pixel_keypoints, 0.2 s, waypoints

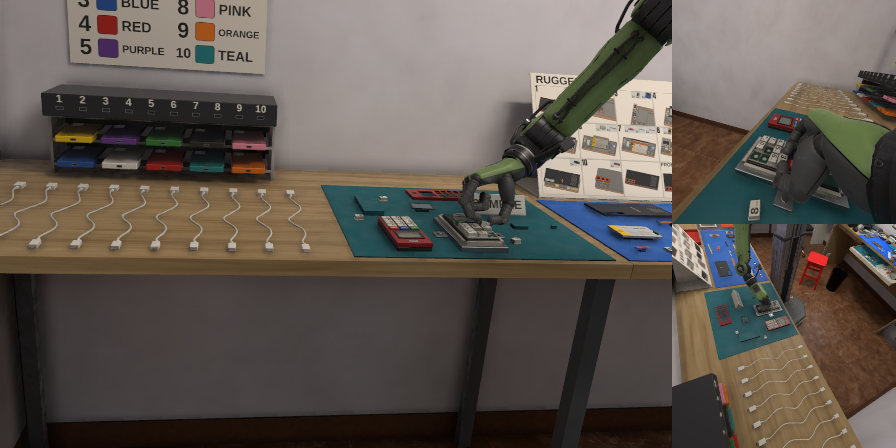R 257 3 1111, -18 97 -19, -95 -22 -21, 3, tips 18 33 107, 18 59 108, 6 44 65, -10 42 58. Base. Camera 355, 7 -95 -31

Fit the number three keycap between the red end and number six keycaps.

R653406500648504500639501501t500503498i501496498m500500500r500500500 B500500500
